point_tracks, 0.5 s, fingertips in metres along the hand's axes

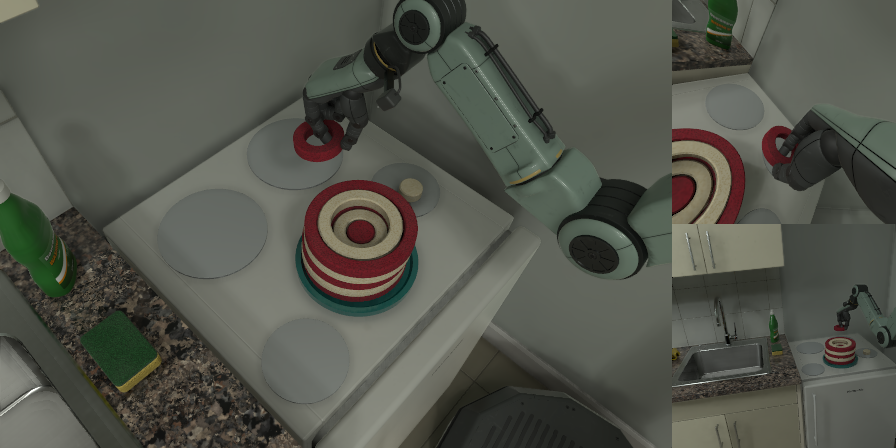R 2 -138 834, 3 60 80, -90 -32 28, 4, tips 19 41 148, 21 73 150, 8 53 79, -13 50 71. Base. Camera 1614, 3 -58 -81
0: (333.2, 75.5, 0.739)
1: (342.6, 139.3, 0.831)
2: (329.4, 135.3, 0.838)
3 thumb: (0.019, 0.041, 0.148)
4 index: (0.021, 0.073, 0.150)
5 middle: (0.008, 0.053, 0.079)
6 ring: (-0.013, 0.050, 0.071)
base: (0.000, 0.000, 0.000)

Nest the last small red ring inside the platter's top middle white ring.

0: (364.9, 121.7, 0.678)
1: (373.1, 185.9, 0.768)
2: (360.9, 182.0, 0.775)
3 thumb: (0.020, 0.046, 0.147)
4 index: (0.022, 0.068, 0.148)
6 ring: (-0.013, 0.050, 0.072)
